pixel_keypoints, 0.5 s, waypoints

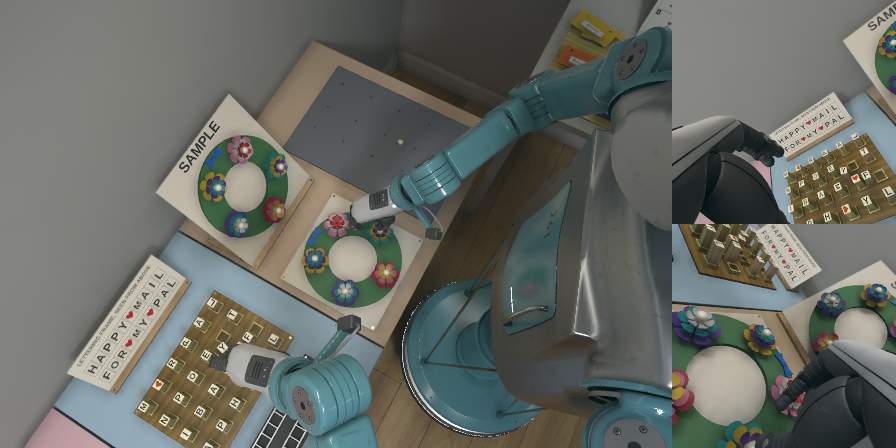R 69 5 1099, 2 35 94, -100 1 2, 15, tips 15 25 125, 15 68 126, 7 44 74. L -100 208 766, 2 34 94, 97 23 -11, 96, tips 15 12 123, 21 -106 124, 4 -106 125. Base. Camera 1092, -2 -34 -94

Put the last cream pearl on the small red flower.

R538454500542488500529488500t500505499i500494499m500500499 L416702500468731500391699500 B500501500
